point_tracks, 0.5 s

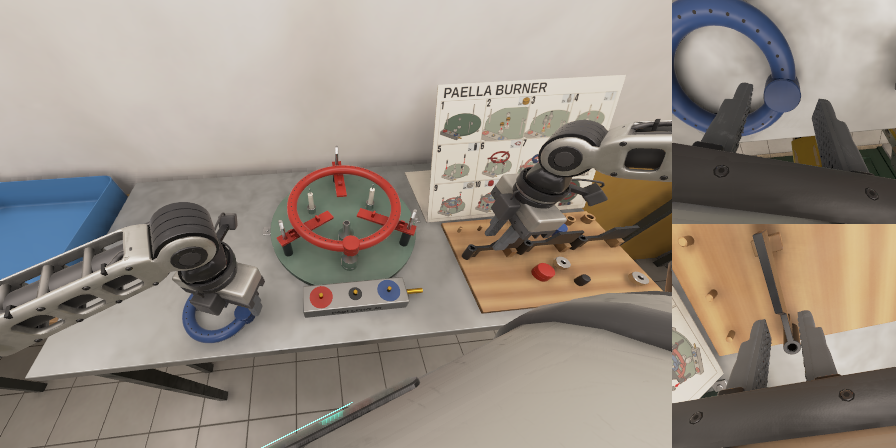R 323 28 508, 0 63 78, 10 78 -62, 24. L -170 143 450, 0 62 79, 97 19 -15, 51. Base. Head -22 52. Camera 1341, 0 -62 -78
0: (532.0, 194.1, 0.414)
1: (490.2, 228.1, 0.522)
2: (501.1, 246.0, 0.494)
10: (213.7, 271.7, 0.355)
11: (257.9, 307.9, 0.444)
12: (221.3, 298.4, 0.455)
base: (0.000, 0.000, 0.000)
head: (-0.383, 0.899)

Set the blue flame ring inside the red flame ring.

0: (530.1, 196.0, 0.418)
1: (489.1, 229.3, 0.525)
2: (500.0, 247.2, 0.498)
10: (214.2, 275.4, 0.359)
11: (257.9, 311.1, 0.447)
12: (221.6, 301.5, 0.459)
